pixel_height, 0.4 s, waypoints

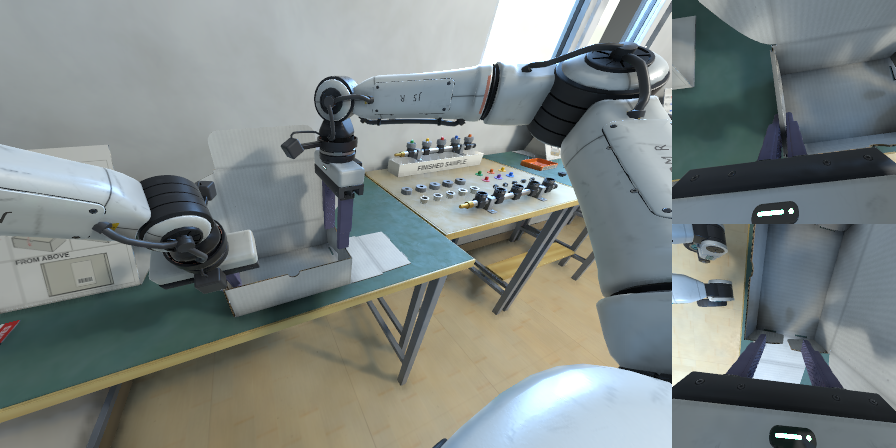R -1 288 404, -2 100 1, -39 -2 92, 66. L -206 347 305, -16 89 42, 94 0 34, 9. Base. Head -32 33. Camera 383, 0 55 84, 100 0 0

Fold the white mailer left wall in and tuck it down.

R311226115518439521452 L231285034500501500499 B500500500
